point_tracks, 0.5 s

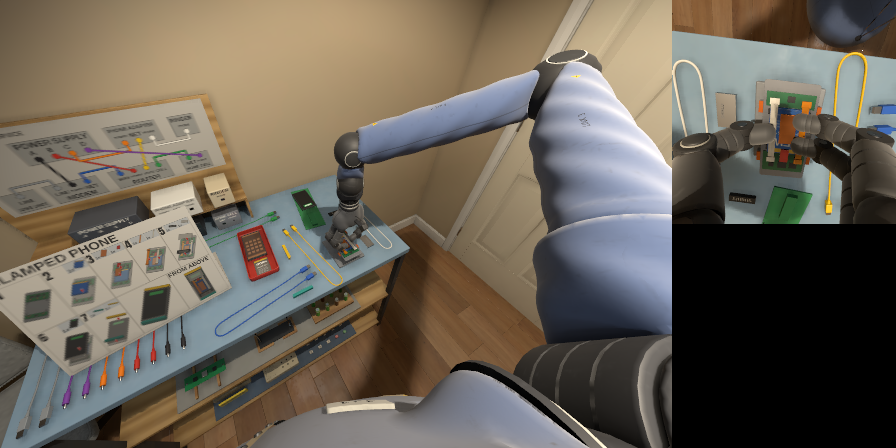R 41 66 818, 0 69 72, -84 39 -37, 18, tips 0 -21 158, 15 19 160, -15 19 160. Base. Head -15 45. Camera 694, 0 -70 -71
0: (347.4, 217.9, 0.732)
1: (350.4, 239.0, 0.825)
2: (341.9, 243.3, 0.811)
3: (0.000, -0.021, 0.158)
4: (0.015, 0.019, 0.160)
5: (-0.015, 0.019, 0.160)
base: (0.000, 0.000, 0.000)
head: (-0.254, 0.788)

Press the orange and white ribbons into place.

0: (344.4, 216.1, 0.736)
1: (347.9, 237.6, 0.829)
2: (339.3, 241.5, 0.816)
3: (0.000, -0.021, 0.159)
4: (0.015, 0.019, 0.161)
5: (-0.015, 0.020, 0.160)
